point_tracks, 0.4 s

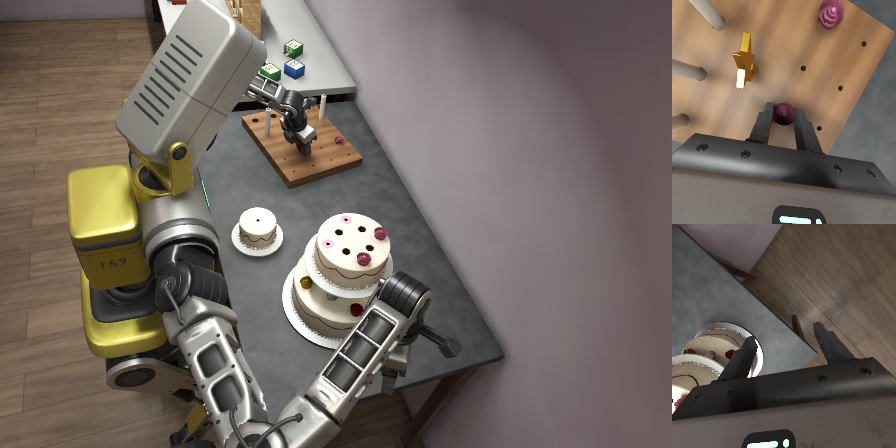R 100 248 867, 0 68 73, -25 71 -66, 80. L -102 -238 1543, 11 45 88, 70 60 -39, 29. Base. Camera 1062, 14 -65 -74
0: (398.0, 327.8, 0.779)
1: (396.2, 339.3, 0.899)
2: (386.2, 389.8, 0.834)
10: (295.8, 123.2, 1.437)
11: (308.0, 151.5, 1.534)
12: (297.4, 143.2, 1.553)
base: (0.000, 0.000, 0.000)

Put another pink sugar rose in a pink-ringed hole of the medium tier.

0: (398.0, 327.9, 0.779)
1: (396.2, 339.3, 0.899)
2: (386.2, 389.9, 0.834)
10: (297.6, 110.0, 1.395)
11: (309.8, 139.8, 1.492)
12: (299.4, 131.7, 1.510)
